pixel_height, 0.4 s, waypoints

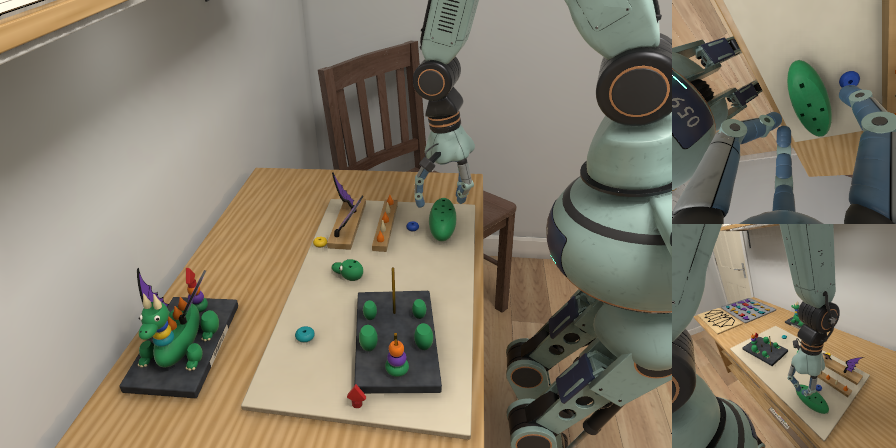R 200 580 985, 17 98 -5, -41 11 91, 49, tips 0 -12 147, 65 37 147, -10 6 146. Base. Camera 684, -4 54 84, 100 8 0

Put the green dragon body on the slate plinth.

R458196091503511498499t500500500i500499500m501499500 B500500500
